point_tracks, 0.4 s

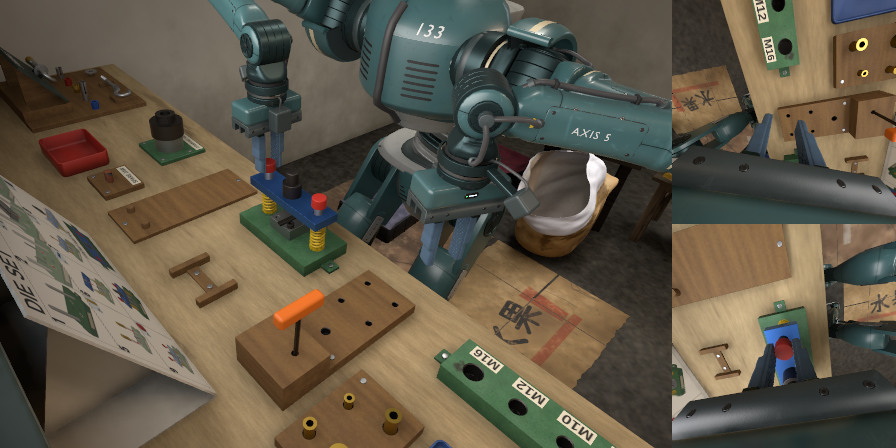R -120 -110 857, -7 79 61, 73 -38 57, 24. L 141 37 639, -7 79 61, -94 15 -30, 32. Base. Camera 573, 7 -79 -61
0: (266.2, 97.0, 0.784)
1: (257.4, 165.0, 0.844)
2: (277.3, 157.4, 0.869)
10: (462.3, 173.7, 0.566)
11: (423.9, 254.1, 0.631)
12: (458.5, 247.3, 0.647)
base: (0.000, 0.000, 0.000)

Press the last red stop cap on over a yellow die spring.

0: (266.6, 107.1, 0.794)
1: (263.2, 171.5, 0.862)
2: (272.4, 167.8, 0.873)
10: (462.3, 173.9, 0.566)
11: (423.9, 254.2, 0.632)
12: (458.5, 247.4, 0.648)
